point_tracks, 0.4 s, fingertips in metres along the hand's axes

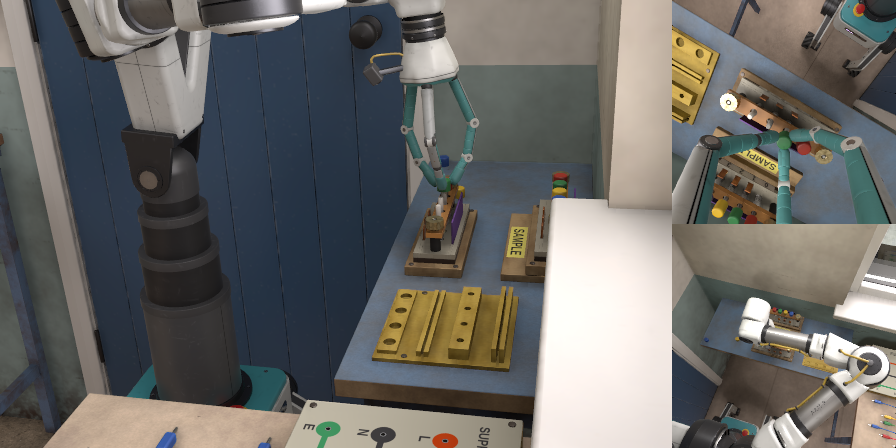R 155 -66 1271, 16 93 33, 25 -36 90, 15, tips 0 -13 200, 12 7 201, -12 7 201. Base. Camera 569, -7 -91 -41
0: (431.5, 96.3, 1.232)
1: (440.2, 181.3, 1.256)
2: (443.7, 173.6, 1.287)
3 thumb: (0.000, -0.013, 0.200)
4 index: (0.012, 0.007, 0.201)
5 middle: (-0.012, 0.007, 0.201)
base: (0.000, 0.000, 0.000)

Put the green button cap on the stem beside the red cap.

0: (431.8, 99.4, 1.233)
1: (441.4, 182.5, 1.264)
2: (443.4, 178.0, 1.282)
3 thumb: (0.000, -0.007, 0.198)
4 index: (0.005, 0.003, 0.198)
5 middle: (-0.005, 0.002, 0.198)
